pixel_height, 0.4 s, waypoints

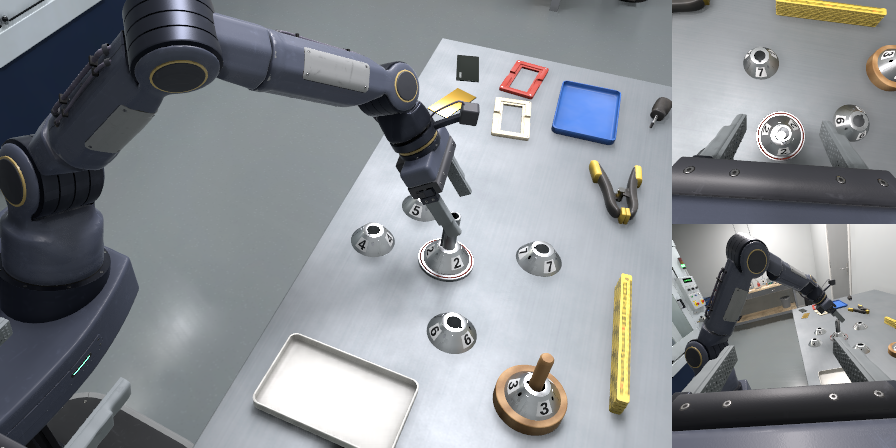R -230 467 295, 38 7 92, 91 16 -39, 110. L 192 675 707, 53 83 -17, -30 0 -95, 83. Camera 798, 1 71 70, 100 -1 0

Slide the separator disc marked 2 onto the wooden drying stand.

R055364332500500500500 L448249027
